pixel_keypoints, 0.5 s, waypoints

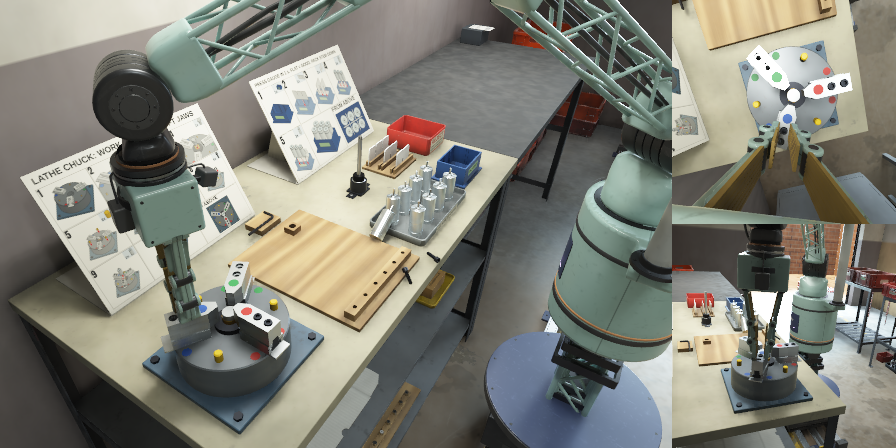R -238 124 760, 0 81 58, 56 48 -67, 18. Base. Camera 701, 1 -81 -58

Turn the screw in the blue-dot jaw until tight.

R334524498339610489359620508 B500500500
